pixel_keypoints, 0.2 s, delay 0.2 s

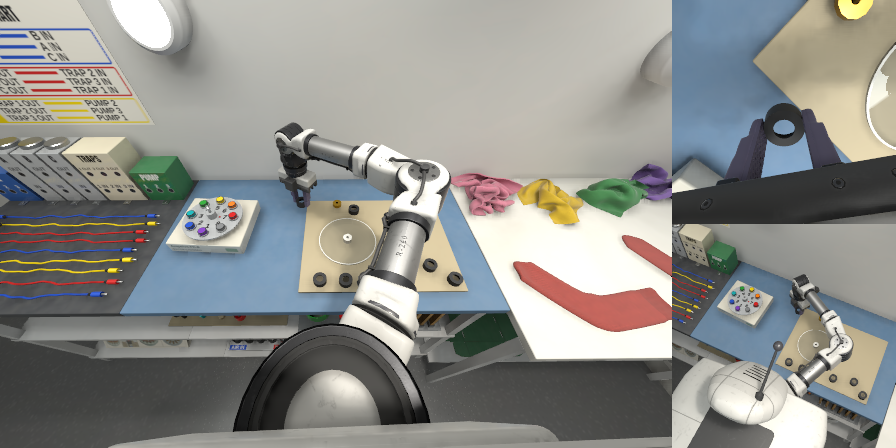R -116 -80 761, 1 64 76, 87 37 -33, 36. Base. Head -2 50. Camera 600, 0 -64 -76

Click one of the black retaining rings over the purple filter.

R425423429429465435440473440 E500500
